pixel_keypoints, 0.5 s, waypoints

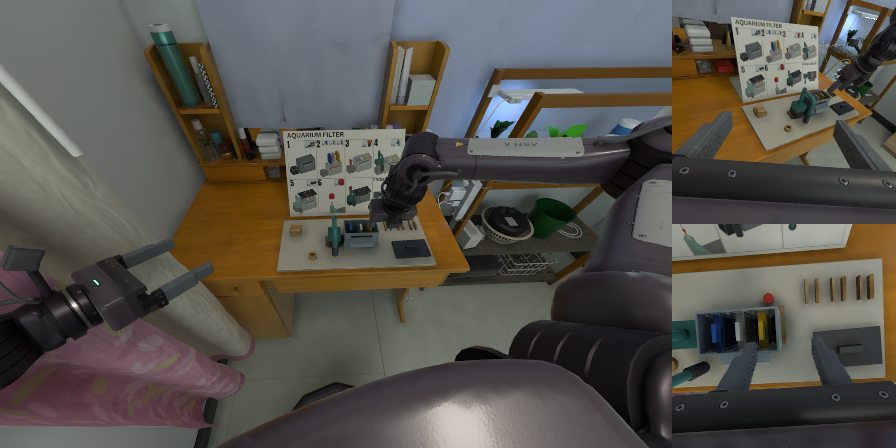R 140 -2 660, -3 36 93, 100 -5 5, 58. L -265 58 391, 52 -39 76, 85 29 -44, 110. Base. Camera 621, 0 -67 -74

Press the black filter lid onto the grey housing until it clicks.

R594495561566520547590518548 L257615501 B500500500
